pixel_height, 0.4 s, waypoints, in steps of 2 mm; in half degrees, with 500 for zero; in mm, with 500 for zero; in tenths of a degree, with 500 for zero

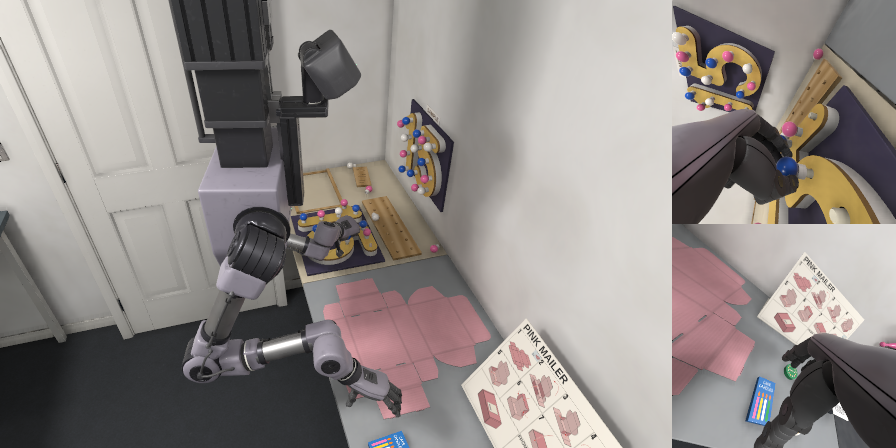R 74 1118 653, 0 99 -11, 100 0 6, 96, tips 15 -12 123, 26 105 124, 5 106 125, -16 106 122, -40 102 103. L 26 1195 1395, -10 82 56, -84 23 -48, 22, tips 15 -27 124, 22 -63 125, 5 -65 125, -12 -43 55, -28 -40 51. Base. Camera 2082, -1 63 78, 100 2 0

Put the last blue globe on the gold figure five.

R372400482t500500500 L347237439500500500485t502480494i499509497m500510496r500500500l500501501 B500500500
